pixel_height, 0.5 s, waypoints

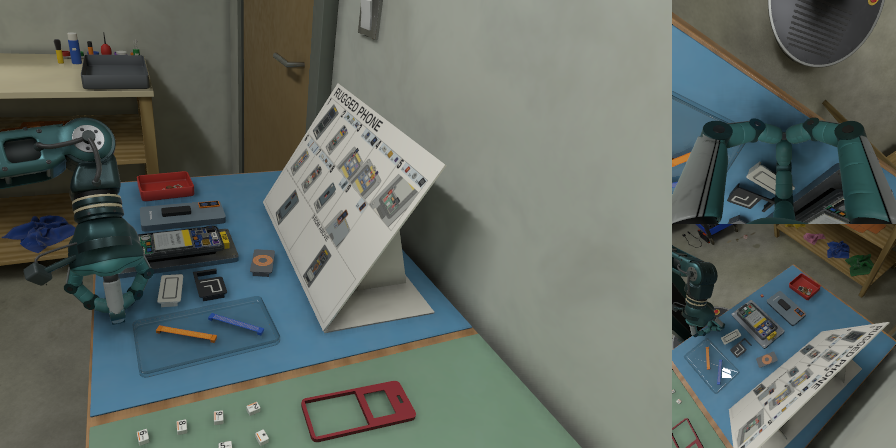R -280 492 547, 0 100 0, -47 0 89, 7, tips 0 -11 136, 10 6 136, -10 6 136. Base. Camera 498, 5 49 87, 100 -9 0

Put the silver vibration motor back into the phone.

R136245043500471500493t500504498i496498497m504498497 B500500500
